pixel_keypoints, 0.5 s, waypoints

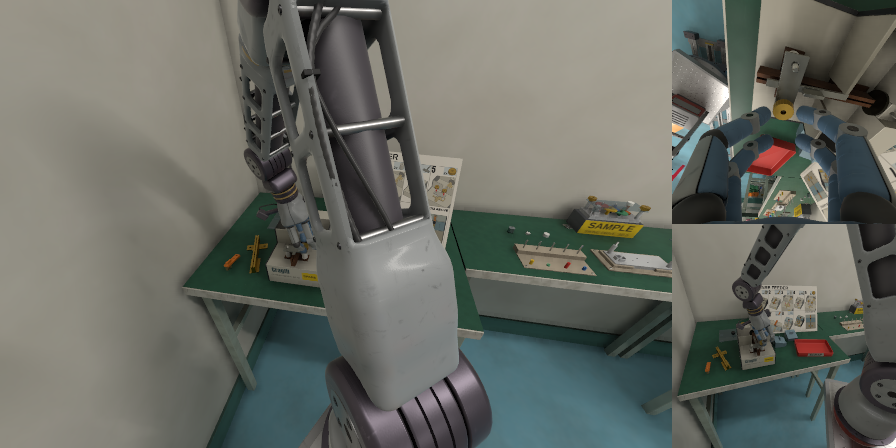R -73 47 696, 29 75 60, -10 -60 80, 27, tips 19 -21 146, 18 22 147, -18 21 146, -18 -21 146. Base. Head -50 37. Camera 1388, 0 -80 -60

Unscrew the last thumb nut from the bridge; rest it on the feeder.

R461466525460534495478525471t500500500i500500500m500499500r500500500 B500500500
